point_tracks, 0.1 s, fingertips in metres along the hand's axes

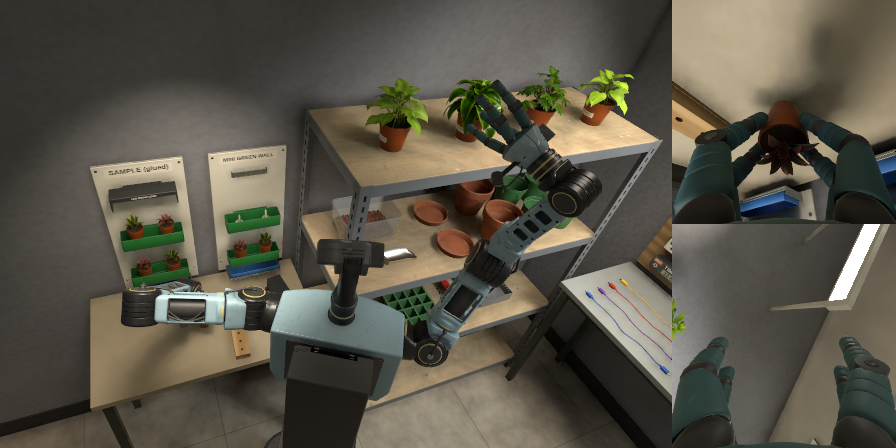R 280 -215 844, -65 -73 23, -15 -17 -97, 112, tips 19 -66 131, 19 66 131, -19 66 131, -19 -66 131. L -482 333 1618, -3 56 83, -95 -28 16, 30, tips 19 23 131, 19 -24 131, -19 -26 131, -19 24 131. Base. Camera 1421, 11 -75 -66
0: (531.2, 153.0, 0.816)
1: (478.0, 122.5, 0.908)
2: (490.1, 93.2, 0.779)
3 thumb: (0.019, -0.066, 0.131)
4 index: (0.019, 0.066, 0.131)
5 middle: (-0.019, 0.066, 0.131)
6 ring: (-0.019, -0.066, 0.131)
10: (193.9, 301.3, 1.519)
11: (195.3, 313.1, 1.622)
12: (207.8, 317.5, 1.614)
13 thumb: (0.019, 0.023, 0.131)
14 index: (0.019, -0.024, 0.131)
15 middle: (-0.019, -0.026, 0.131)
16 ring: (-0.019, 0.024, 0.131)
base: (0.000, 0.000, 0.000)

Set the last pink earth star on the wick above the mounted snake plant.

0: (531.4, 153.1, 0.817)
1: (478.1, 122.5, 0.908)
2: (490.3, 93.3, 0.779)
10: (200.6, 288.3, 1.513)
11: (202.9, 301.6, 1.614)
12: (212.0, 304.3, 1.610)
13 thumb: (0.019, 0.014, 0.127)
14 index: (0.019, -0.008, 0.125)
15 middle: (-0.019, -0.011, 0.126)
16 ring: (-0.019, 0.008, 0.126)
